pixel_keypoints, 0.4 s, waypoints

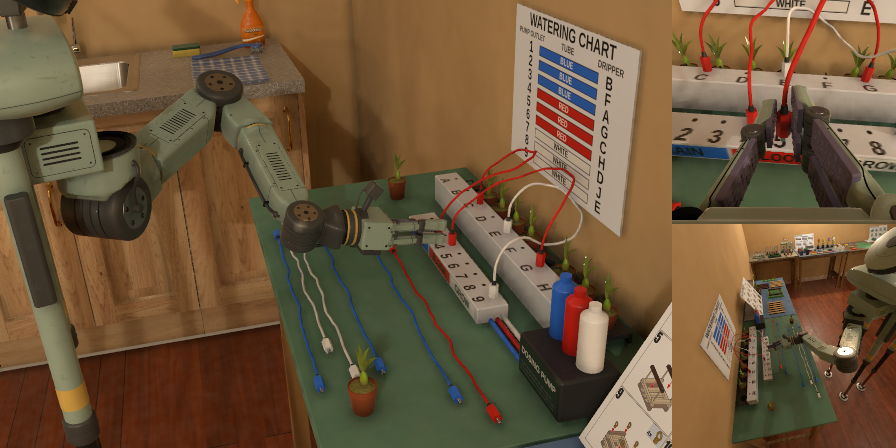R 176 9 1393, 96 2 29, 26 37 -89, 13. Base. Camera 720, -6 -90 -44

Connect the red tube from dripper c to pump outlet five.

R550516518612505506616512514 B500500500
